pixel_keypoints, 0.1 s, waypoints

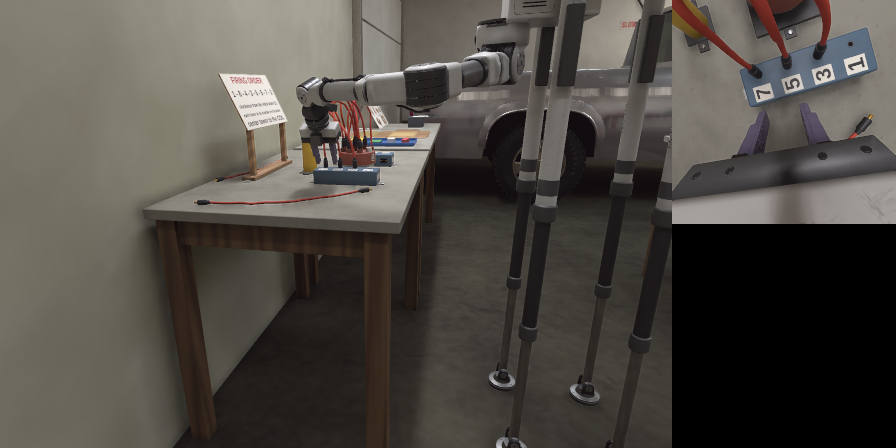R -29 -199 1315, 18 72 67, 94 7 -32, 44. Base. Camera 1102, -3 -95 -31

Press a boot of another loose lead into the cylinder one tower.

R497348488488406467508405484 B500500500
